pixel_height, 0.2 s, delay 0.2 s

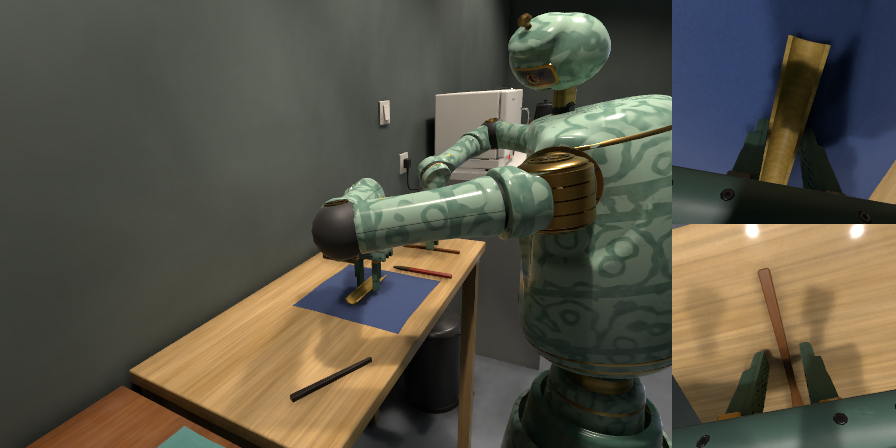R 257 425 1129, -1 100 0, -52 0 -85, 32. L 50 426 883, 1 100 0, -85 1 53, 30. Base. Camera 448, -2 30 96, 100 6 0

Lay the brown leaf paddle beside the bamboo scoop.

R432244016 L367283022500500500490
